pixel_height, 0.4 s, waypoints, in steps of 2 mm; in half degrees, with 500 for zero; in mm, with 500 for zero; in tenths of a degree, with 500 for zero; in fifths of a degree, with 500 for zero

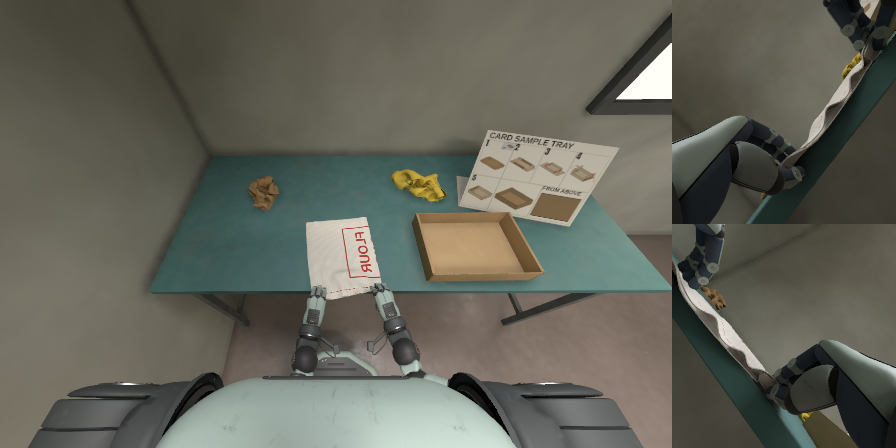R 124 730 252, -17 63 76, -22 -77 60, 0, tips 13 31 104, 18 42 105, 3 41 107, -11 38 102. L -46 742 243, 7 61 79, -15 79 -60, 12, tips 13 -26 104, 18 -51 105, 3 -49 105, -11 -48 102. Base. Head 0 55. Camera 1548, 0 82 57, 100 0 0

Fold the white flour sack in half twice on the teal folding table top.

R373288409500500500500t506541473i495472482m503484489r500500500 L321292404497500501488t500495500i500508500m500508500r500509500 B500500500
